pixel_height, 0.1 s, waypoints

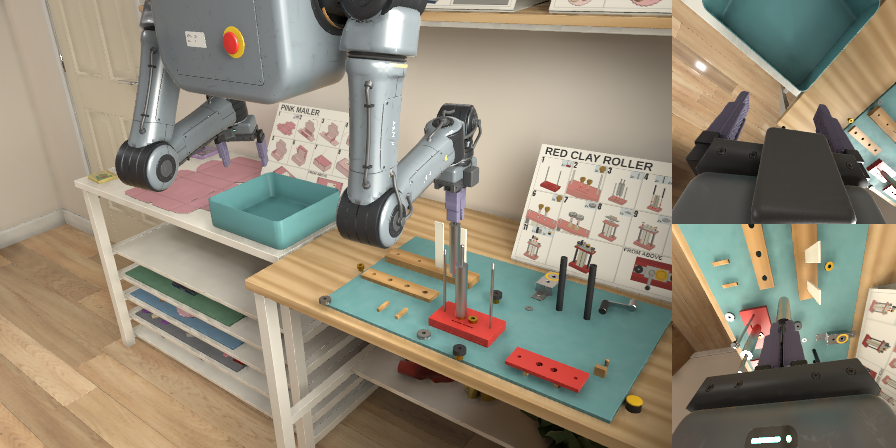R 219 569 1207, 0 100 1, 65 -1 76, 8. L -273 517 1511, 7 97 25, 98 -2 -19, 94. Base. Camera 783, -3 43 90, 100 7 0

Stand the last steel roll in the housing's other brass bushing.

R483229214499500500492 L244159267500500500500 B499500500
